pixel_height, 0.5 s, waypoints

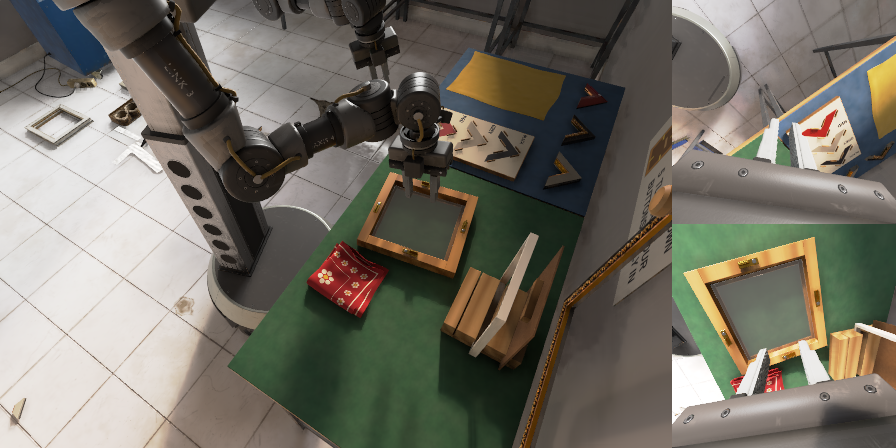R 147 605 508, 14 98 -14, 88 -19 -44, 41. L 90 590 881, 23 97 5, 95 -24 20, 16. Base. Camera 741, -4 81 58, 100 5 0

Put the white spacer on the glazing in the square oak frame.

R484214216500509515497 L380080151500500500501 B500500500
